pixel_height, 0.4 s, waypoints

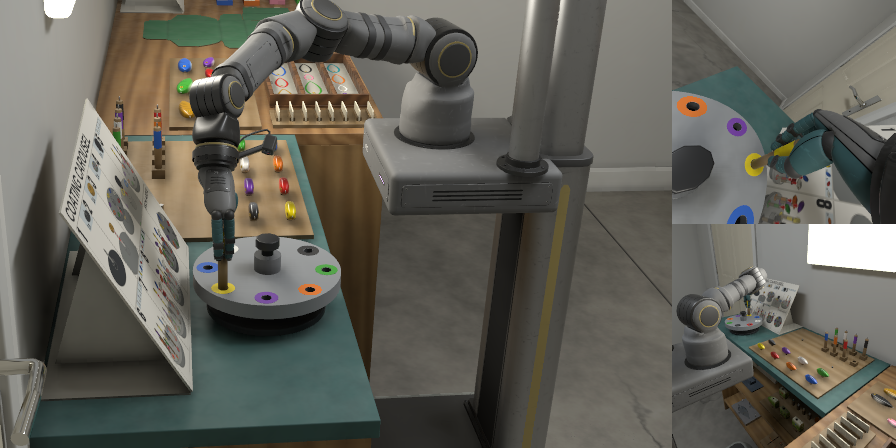R -129 660 1299, 0 100 -2, 6 -2 -100, 7, tips 13 28 104, 20 46 106, 6 48 106. Base. Camera 785, 2 43 90, 100 -5 0

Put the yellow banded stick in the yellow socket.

R223254118500500500493t500505499i499498500m500497499 B500500500
